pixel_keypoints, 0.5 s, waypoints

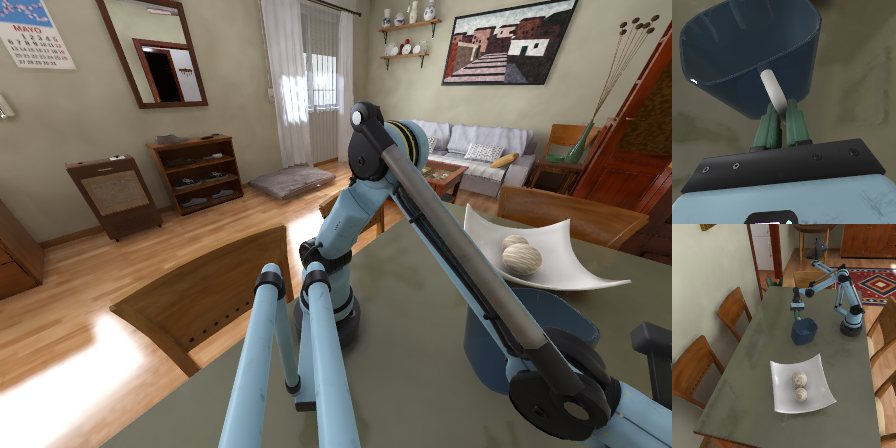R 328 234 317, 36 31 88, 92 6 -39, 13. Camera 1235, 0 -86 -52

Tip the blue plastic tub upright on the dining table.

R783877535710776525728788541
